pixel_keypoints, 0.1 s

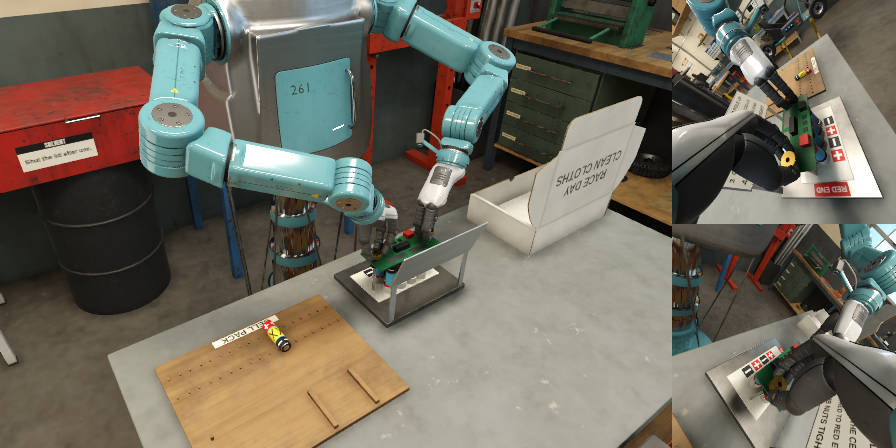R 76 53 968, -1 84 55, 64 -42 64, 17, tips 15 31 124, 24 63 125, 6 63 125. L 190 11 1034, 0 83 56, 46 -50 73, 17, tips 16 -31 124, 24 -64 125, 6 -63 125. Base. Camera 1557, 0 -83 -55

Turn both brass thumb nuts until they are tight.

R541460499533542507544537492t501515495i498491497m500492497 L597430500593504493586509507t500482494i499508498m500510496 B500500500
